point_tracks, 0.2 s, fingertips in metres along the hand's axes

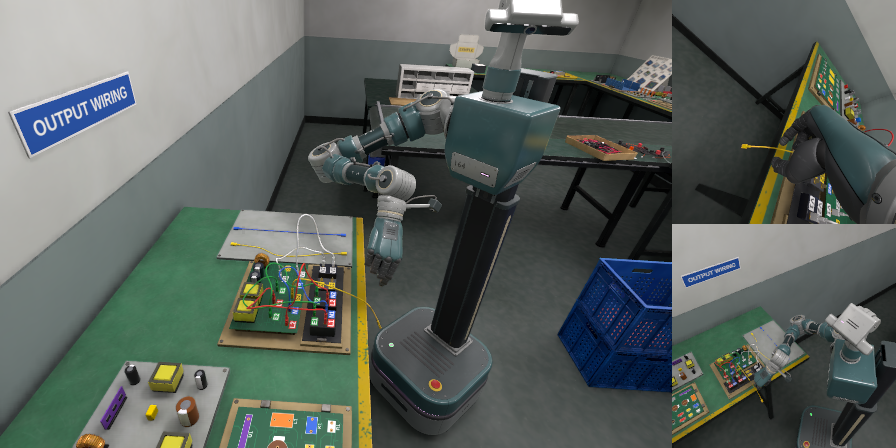R 110 124 853, -20 82 54, -5 54 -84, 10, tips 15 29 124, 15 65 125, 6 44 75, -10 40 66, -21 39 59. Base. Camera 1425, 5 -84 -54
0: (395.9, 234.9, 0.789)
1: (380.8, 271.1, 0.866)
2: (381.6, 279.4, 0.841)
3 thumb: (0.015, 0.029, 0.124)
4 index: (0.015, 0.065, 0.125)
5 middle: (0.006, 0.044, 0.075)
6 ring: (-0.010, 0.040, 0.066)
7 little: (-0.021, 0.039, 0.059)
base: (0.000, 0.000, 0.000)

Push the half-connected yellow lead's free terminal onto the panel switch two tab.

0: (398.5, 239.2, 0.795)
1: (383.3, 274.8, 0.872)
2: (384.2, 283.3, 0.847)
3 thumb: (0.015, 0.030, 0.124)
